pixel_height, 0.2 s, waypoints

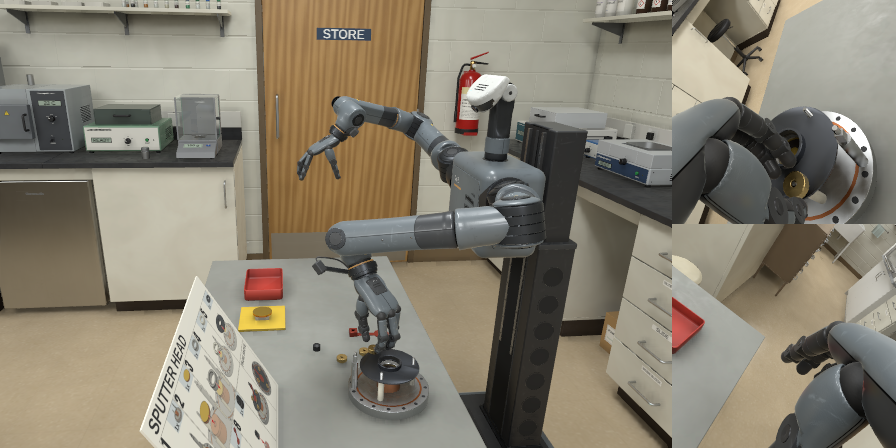R -47 391 1618, 0 100 1, -99 0 -10, 96, tips 17 -13 122, 29 106 123, 6 107 125, -18 107 121. L 89 581 934, -1 100 2, -64 -2 77, 28, tips 17 -24 123, 26 -69 124, 6 -69 125, -13 -40 67. Base. Camera 681, 1 33 95, 100 -2 0

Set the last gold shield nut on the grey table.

R319175290 L373339101499559501499t500500500i500499500m500500500r500500500 B500500500
